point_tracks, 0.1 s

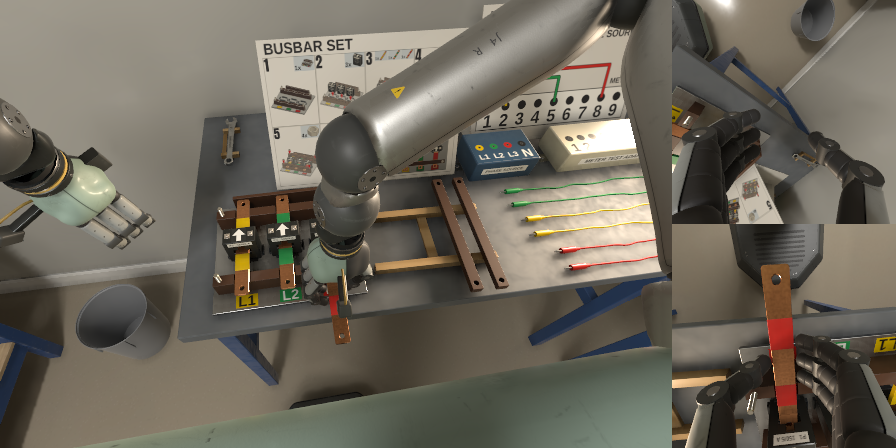R -2 107 577, -6 56 83, -99 9 -14, 28, tips 0 -24 145, 23 21 147, 0 21 147, -23 21 147. L -341 -18 516, -9 26 96, -74 -67 11, 54, tips 0 37 145, 23 -35 147, 0 -35 147, -23 -35 147. Base. Head -9 56. Camera 592, 0 -56 -83
0: (338.5, 250.5, 0.477)
1: (347.0, 282.9, 0.580)
2: (320.0, 286.0, 0.573)
3: (0.000, -0.024, 0.145)
4: (0.023, 0.021, 0.147)
5: (0.000, 0.021, 0.147)
6: (-0.023, 0.021, 0.147)
10: (62.4, 181.9, 0.401)
11: (100.7, 195.6, 0.520)
12: (132.1, 227.0, 0.512)
13: (0.000, 0.037, 0.145)
14: (0.023, -0.035, 0.147)
15: (0.000, -0.035, 0.147)
16: (-0.023, -0.035, 0.147)
base: (0.000, 0.000, 0.000)
head: (-0.156, 0.976)

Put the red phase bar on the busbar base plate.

0: (338.5, 250.5, 0.478)
1: (348.4, 282.7, 0.580)
2: (318.6, 286.2, 0.573)
3: (0.000, -0.026, 0.145)
4: (0.023, 0.025, 0.147)
5: (0.000, 0.023, 0.147)
6: (-0.023, 0.023, 0.146)
10: (62.6, 181.7, 0.401)
11: (100.6, 195.4, 0.520)
12: (132.4, 227.1, 0.512)
14: (0.023, -0.035, 0.146)
15: (0.000, -0.035, 0.146)
16: (-0.023, -0.035, 0.146)
head: (-0.154, 0.976)
